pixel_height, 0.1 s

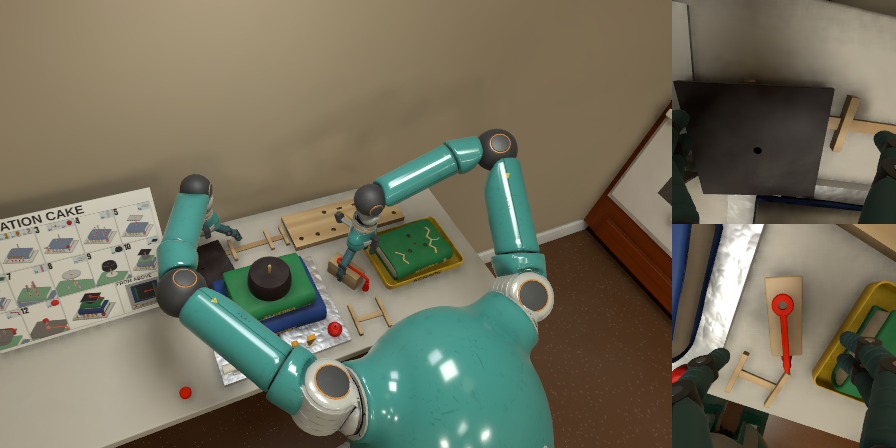R 162 1038 764, 0 100 1, 61 -1 79, 105, tips 0 -62 146, 12 60 147, -12 60 147. L -227 1096 808, 2 100 0, 85 -1 52, 126, tips 0 91 135, 12 -90 136, -12 -90 136. Base. Camera 1133, 8 76 65, 99 -11 0

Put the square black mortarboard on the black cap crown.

R355260095500500500485t500506500i500489500m500489500 L199255030500500500500t500500499i500500500m500500500 B500500500
